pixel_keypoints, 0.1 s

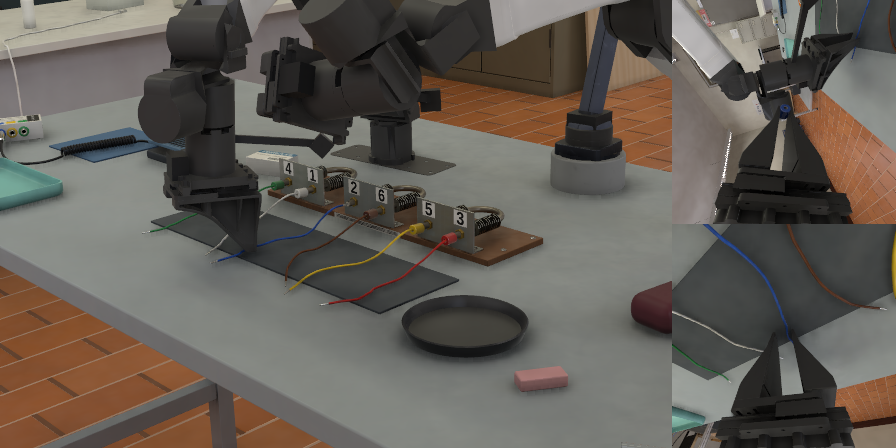R -105 18 1334, -2 95 33, 35 31 -88, 20. L -45 -118 1161, -69 3 72, -9 99 -12, 11. Camera 1293, -4 -94 -33

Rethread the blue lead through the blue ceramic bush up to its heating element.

R411380500406516501417535498 L538311500454348500457310500
